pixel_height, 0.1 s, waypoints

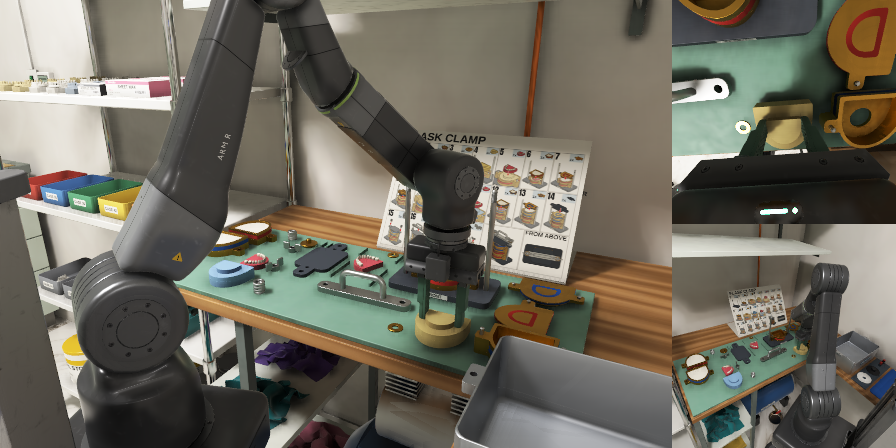R 162 398 694, 0 100 0, 87 0 -50, 47. Base. Camera 448, -1 33 94, 100 2 0

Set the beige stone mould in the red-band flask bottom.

R439283091500501500490 B500499500
